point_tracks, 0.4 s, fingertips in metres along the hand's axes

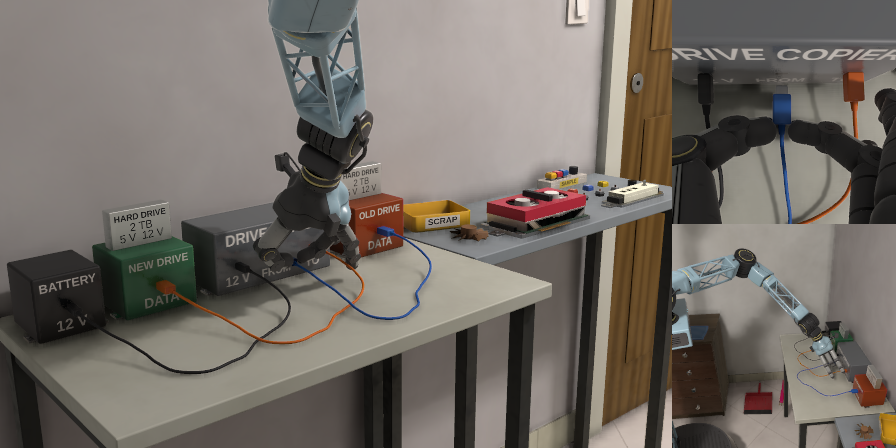R -66 60 1326, -23 71 67, 83 -21 52, 10, tips 0 -19 159, 30 96 176, 0 14 160, -30 95 176. Camera 1242, -2 -96 -27
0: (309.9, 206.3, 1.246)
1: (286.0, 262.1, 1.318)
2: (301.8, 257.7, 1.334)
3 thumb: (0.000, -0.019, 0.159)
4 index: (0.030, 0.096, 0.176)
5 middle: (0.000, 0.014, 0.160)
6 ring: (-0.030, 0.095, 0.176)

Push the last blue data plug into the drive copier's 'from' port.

0: (308.3, 205.1, 1.257)
1: (285.8, 260.3, 1.329)
2: (296.2, 257.5, 1.340)
3 thumb: (0.000, 0.002, 0.146)
4 index: (0.030, 0.095, 0.176)
5 middle: (0.000, -0.016, 0.139)
6 ring: (-0.030, 0.096, 0.176)
